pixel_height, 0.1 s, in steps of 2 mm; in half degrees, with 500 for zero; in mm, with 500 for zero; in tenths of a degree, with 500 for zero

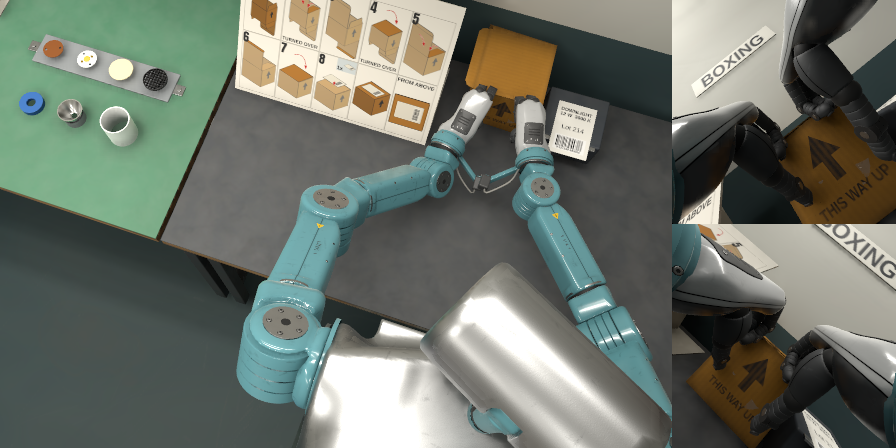R 351 1178 636, 7 71 70, 6 -70 71, 32, tips 15 -17 121, 19 30 88, 8 30 83. L 294 1170 671, 44 47 77, -24 88 -40, 20, tips 11 11 123, 21 -27 85, 11 -19 74. Base. Camera 2102, 0 95 32, 100 0 0

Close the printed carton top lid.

R520107460500501500503t501500500i500500500m497506507 L488085461497501501496t500496501i500500501m500499500 B500500500
